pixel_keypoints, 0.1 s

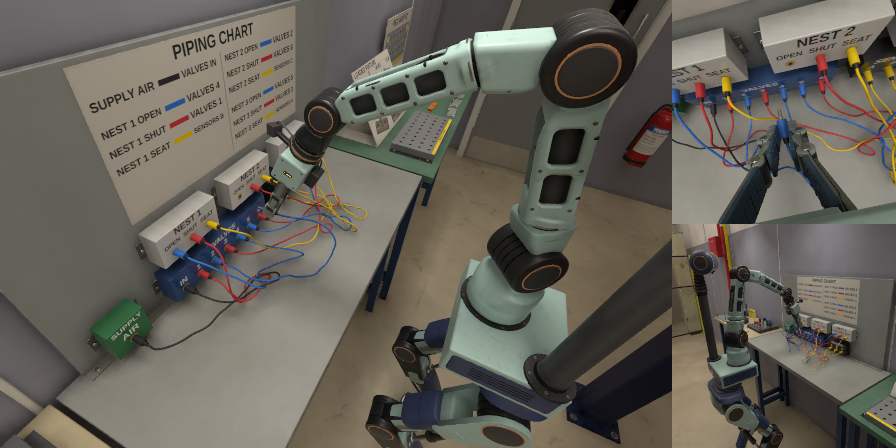R -144 -39 770, -47 54 70, 37 -60 71, 13. Base. Camera 696, 8 -74 -67

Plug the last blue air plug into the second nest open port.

R446414539427466545432459532 B500500500
